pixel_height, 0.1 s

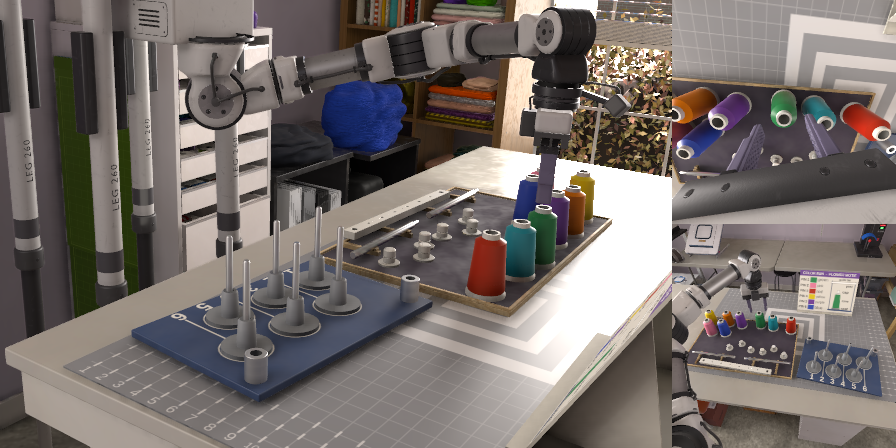R 316 311 1109, 0 100 -1, -27 -1 -96, 57. Base. Camera 436, 1 32 95, 100 -4 0

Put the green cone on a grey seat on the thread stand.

R543201105 B500500500
